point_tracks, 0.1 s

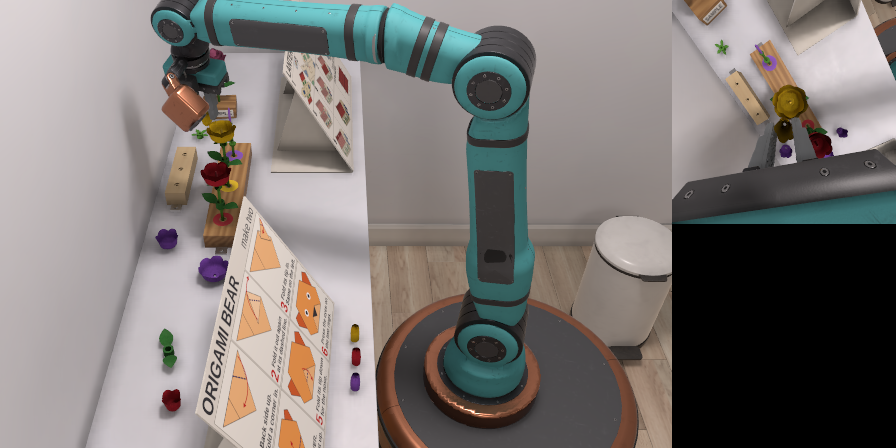R -259 -225 1443, 5 62 78, 94 22 -24, 22. Base. Camera 1048, 0 -74 -67
0: (192.3, 62.0, 1.349)
1: (195.3, 107.9, 1.448)
2: (214.6, 111.9, 1.437)
base: (0.000, 0.000, 0.000)

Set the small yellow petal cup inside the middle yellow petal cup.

0: (197.1, 60.9, 1.354)
1: (200.1, 106.8, 1.453)
2: (218.7, 110.6, 1.443)
